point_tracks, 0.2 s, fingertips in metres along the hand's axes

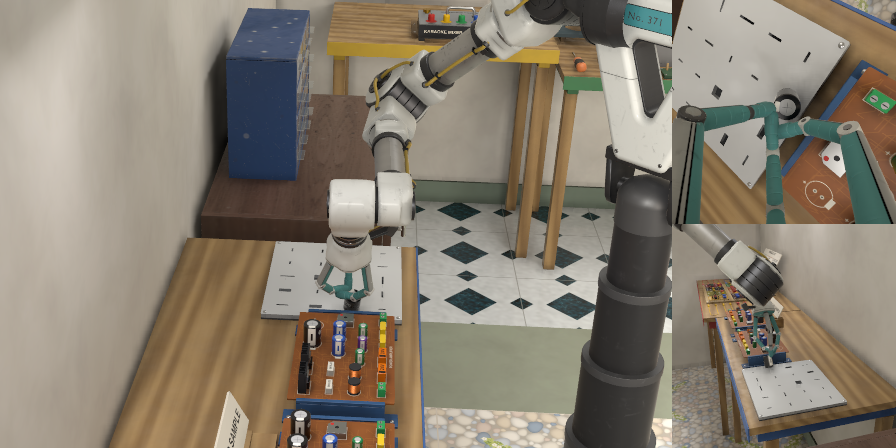R 21 130 1925, -1 56 83, -6 83 -56, 19, tips 0 -17 197, -17 1 187, -4 -13 191. Base. Camera 1033, 2 -89 -45
0: (347.7, 259.9, 1.825)
1: (347.2, 285.5, 1.936)
2: (346.1, 304.0, 1.914)
3 thumb: (0.000, -0.017, 0.197)
4 index: (-0.017, 0.001, 0.187)
5 middle: (-0.004, -0.013, 0.191)
base: (0.000, 0.000, 0.000)

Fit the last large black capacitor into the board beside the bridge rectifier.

0: (350.5, 262.8, 1.818)
1: (350.7, 280.1, 1.938)
2: (348.8, 315.8, 1.896)
3 thumb: (0.000, 0.024, 0.179)
4 index: (-0.031, -0.018, 0.174)
5 middle: (0.034, -0.020, 0.171)
